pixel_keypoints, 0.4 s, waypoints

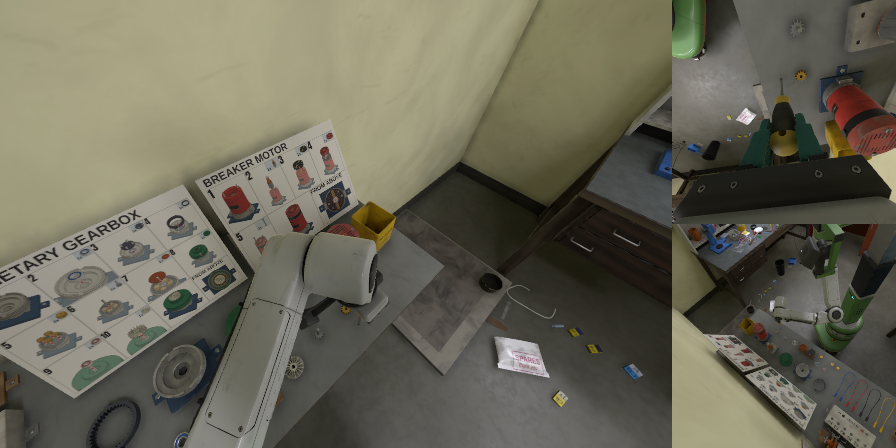R 55 154 484, 20 46 87, -66 -59 46, 32. Base. Head -6 52. Camera 651, 0 -62 -79

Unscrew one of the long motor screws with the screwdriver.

R533574532534626509518601503 B500500500
